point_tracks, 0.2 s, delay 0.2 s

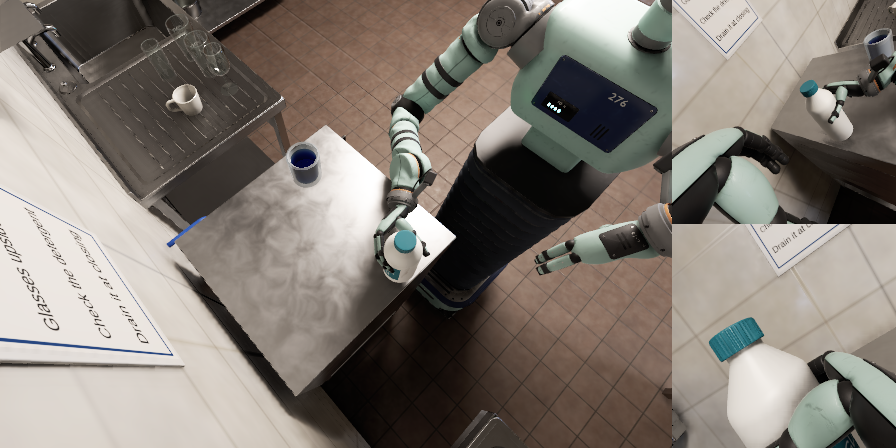R 132 72 689, 35 90 -24, -94 33 -13, 62, tips 15 -9 103, 14 68 106, 2 64 109. L 344 47 525, 8 29 95, 95 -31 1, 60, tips 13 -3 104, 18 -76 105, 3 -76 105. Camera 1891, -4 -39 -92
0: (378.5, 205.4, 0.718)
1: (420.4, 252.7, 0.695)
2: (382.6, 266.8, 0.684)
3: (0.015, -0.009, 0.103)
4: (0.014, 0.068, 0.106)
5: (0.002, 0.064, 0.109)
10: (619.9, 233.4, 0.410)
11: (589.4, 246.0, 0.525)
12: (539.1, 262.6, 0.524)
13: (0.013, -0.003, 0.104)
14: (0.018, -0.076, 0.105)
15: (0.003, -0.076, 0.105)

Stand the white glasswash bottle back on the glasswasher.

0: (338.2, 213.3, 0.711)
1: (370.8, 265.9, 0.687)
2: (338.2, 274.7, 0.679)
3: (0.014, 0.024, 0.105)
4: (0.016, 0.034, 0.097)
5: (0.004, 0.040, 0.100)
10: (619.9, 233.3, 0.410)
11: (590.1, 245.8, 0.525)
12: (539.2, 262.7, 0.524)
13: (0.013, -0.002, 0.104)
